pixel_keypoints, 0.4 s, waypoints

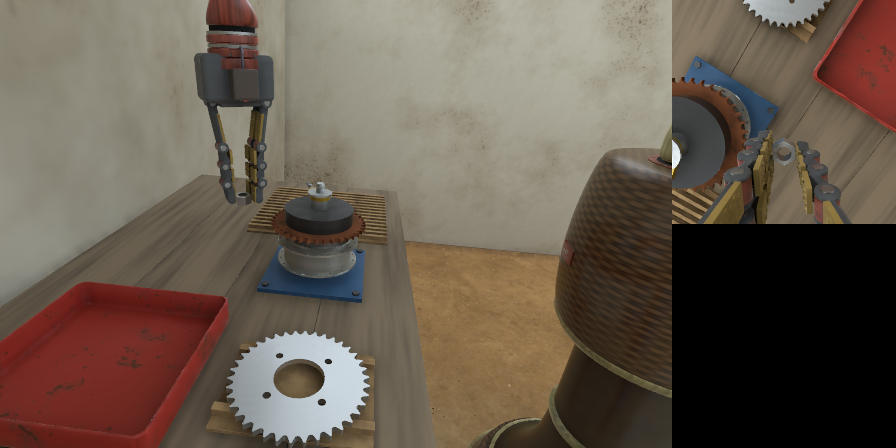R -138 -54 559, -4 91 40, -87 17 -46, 21. Camera 356, 6 -91 -40

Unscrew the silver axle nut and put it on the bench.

R363420515383537497358536529
